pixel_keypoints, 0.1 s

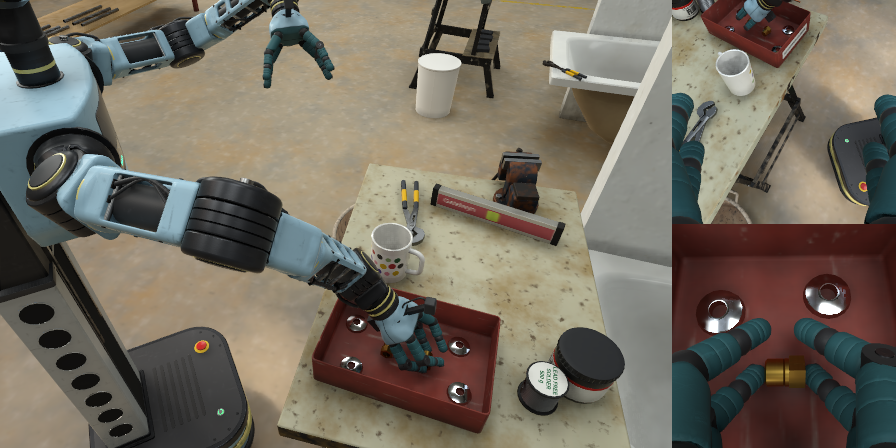R 172 237 827, 64 70 31, -34 63 -70, 14, tips 19 -16 131, 19 14 131, -19 21 132, -19 -21 132. L -80 -315 959, 20 97 -14, -97 18 -13, 112, tips 19 66 131, 19 -66 131, -19 -66 131, -19 66 131. Camera 1546, -1 -74 -67

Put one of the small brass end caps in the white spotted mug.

R554631499596680502591707497t500501500i500500500m500493498r500507499 L451198500
